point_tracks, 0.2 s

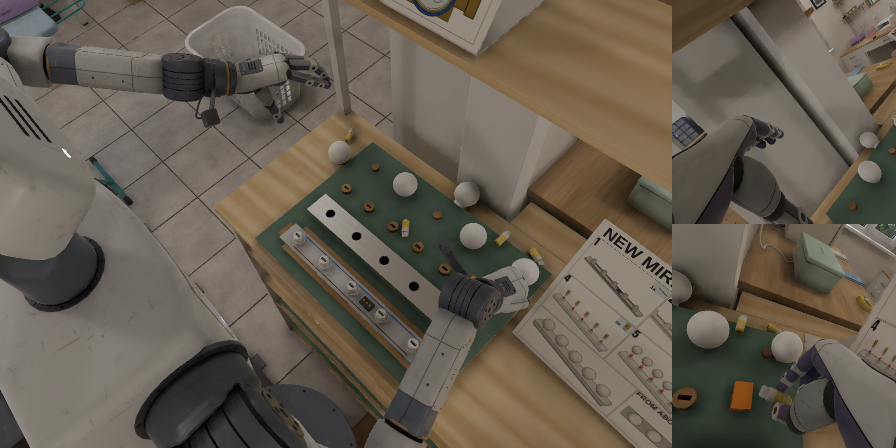R 300 134 1009, 4 36 93, 91 -40 12, 4, tips 14 32 125, 16 57 126, 7 44 65, -10 41 59, -21 40 53. L -66 -236 995, 58 30 76, -77 51 39, 96, tips 15 12 123, 21 -106 124, 4 -106 125, -13 -107 122, -28 -104 102. Base. Camera 1022, -12 -51 -85
0: (506.8, 275.7, 0.897)
1: (484.6, 294.6, 1.007)
2: (495.3, 289.5, 1.010)
3: (0.014, 0.032, 0.125)
4: (0.016, 0.057, 0.126)
5: (0.007, 0.044, 0.065)
6: (-0.010, 0.041, 0.059)
7: (-0.021, 0.040, 0.053)
10: (256.8, 66.6, 0.905)
11: (278.6, 117.3, 1.018)
12: (323.5, 80.7, 0.973)
13: (0.015, 0.012, 0.123)
14: (0.021, -0.106, 0.124)
15: (0.004, -0.106, 0.125)
16: (-0.013, -0.107, 0.122)
17: (-0.028, -0.104, 0.102)
base: (0.000, 0.000, 0.000)

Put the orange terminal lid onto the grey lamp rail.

0: (507.3, 281.7, 0.895)
1: (486.0, 299.4, 1.006)
2: (495.1, 295.2, 1.008)
3: (0.016, 0.039, 0.123)
4: (0.017, 0.050, 0.123)
5: (0.006, 0.044, 0.066)
6: (-0.011, 0.043, 0.059)
7: (-0.021, 0.041, 0.053)
10: (256.5, 66.7, 0.905)
11: (278.4, 117.4, 1.018)
12: (323.3, 80.8, 0.973)
